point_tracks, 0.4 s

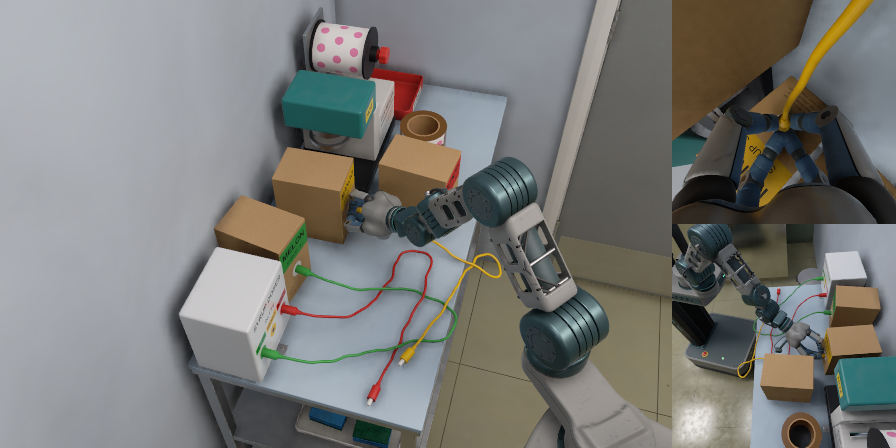R 46 -35 1655, -54 -15 83, -69 65 -33, 9, tips 0 -19 155, 21 0 157, 0 9 151, -8 0 151. Camera 2089, -5 -66 -75
0: (384.1, 215.4, 1.555)
1: (358.2, 204.5, 1.660)
2: (350.1, 212.2, 1.650)
3: (0.000, -0.019, 0.155)
4: (0.021, 0.000, 0.157)
5: (0.000, 0.009, 0.151)
6: (-0.008, 0.000, 0.151)

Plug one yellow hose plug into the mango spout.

0: (384.8, 215.4, 1.555)
1: (357.6, 205.6, 1.658)
2: (351.9, 211.0, 1.651)
3: (0.000, -0.012, 0.151)
4: (0.007, 0.000, 0.149)
5: (0.000, 0.000, 0.145)
6: (0.000, 0.000, 0.145)
